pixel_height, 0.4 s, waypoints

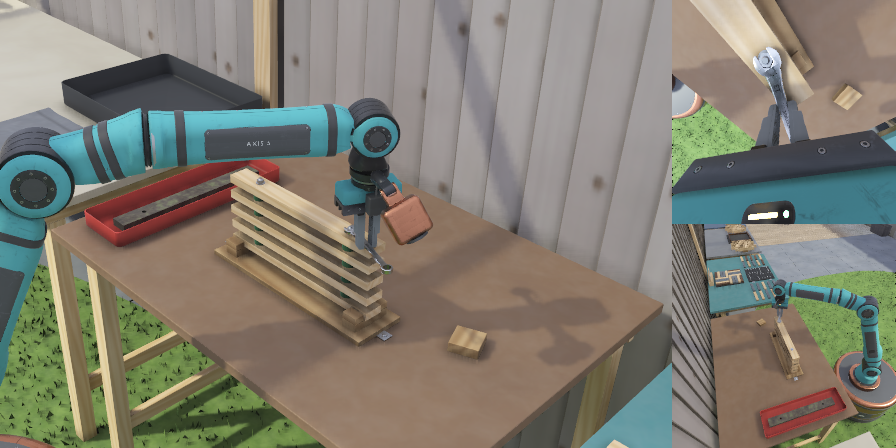R 80 842 1359, 1 100 0, 94 -1 35, 14. Camera 1052, 2 51 86, 100 -3 0

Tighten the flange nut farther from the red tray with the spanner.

R357240210499526501493
